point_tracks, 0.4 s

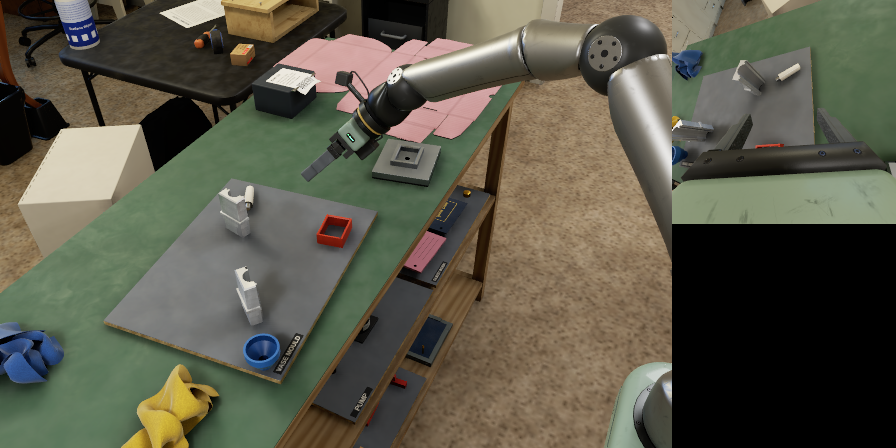R -32 -110 1154, -70 55 46, 30 -37 88, 94. Camera 778, -5 -76 -65
0: (363.9, 124.2, 1.098)
1: (307.4, 173.4, 1.104)
2: (327.1, 155.8, 1.204)

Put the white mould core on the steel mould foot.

0: (310.3, 133.6, 1.144)
1: (266.6, 190.3, 1.151)
2: (271.0, 158.1, 1.241)
